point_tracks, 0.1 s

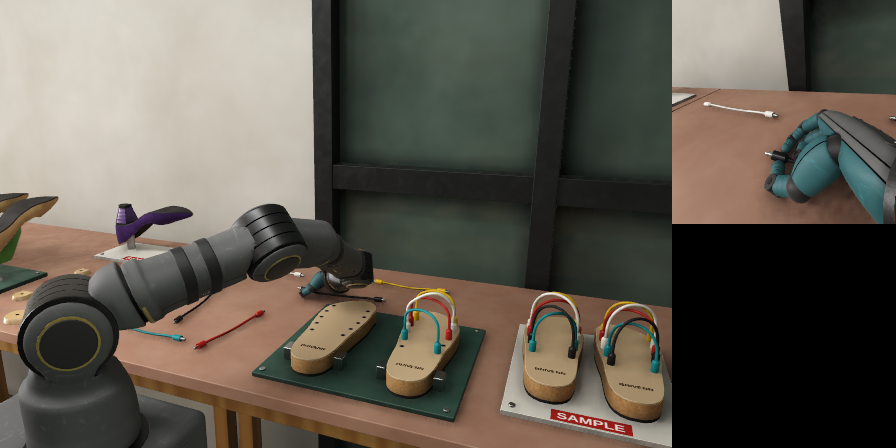R -70 148 1208, -73 53 42, 35 -24 91, 6, tips 14 26 91, 15 53 92, 5 36 62. Base. Camera 454, -1 -97 -26
0: (343.3, 262.9, 1.157)
1: (300.7, 292.2, 1.196)
2: (305.3, 288.1, 1.220)
3: (0.014, 0.026, 0.091)
4: (0.015, 0.053, 0.092)
5: (0.005, 0.036, 0.062)
base: (0.000, 0.000, 0.000)

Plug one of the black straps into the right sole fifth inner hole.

0: (342.6, 265.3, 1.159)
1: (300.5, 294.2, 1.200)
2: (304.4, 290.7, 1.220)
3: (0.014, 0.028, 0.091)
4: (0.016, 0.048, 0.092)
5: (0.005, 0.036, 0.063)
